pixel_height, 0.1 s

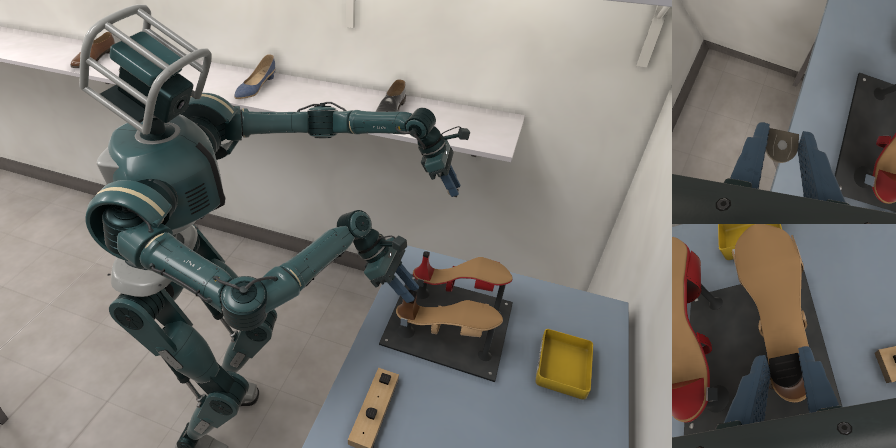R 161 903 859, 62 74 -26, -39 0 -92, 29. L 309 837 1175, 49 86 -15, -29 0 -96, 29. Base. Camera 1046, -1 63 77, 100 1 0

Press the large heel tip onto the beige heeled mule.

R409294128500500501472 L454187209500500500472 B500500500
